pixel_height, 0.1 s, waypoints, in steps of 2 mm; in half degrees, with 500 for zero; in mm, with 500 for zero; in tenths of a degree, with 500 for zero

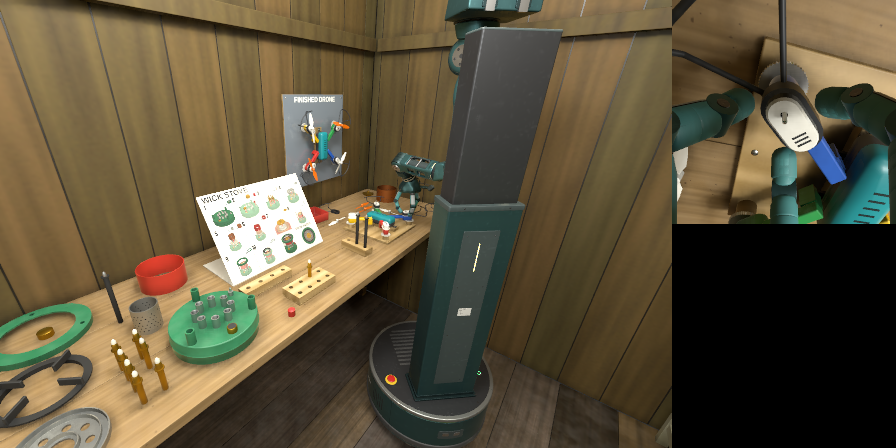R 334 497 1290, 1 100 -2, -82 -1 -57, 45, tips 0 -30 152, 27 16 152, -26 15 152. Base. Camera 1352, 0 40 92, 100 -1 0

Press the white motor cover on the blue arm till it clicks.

R407207436500500500501t500501500i499500500m500500500
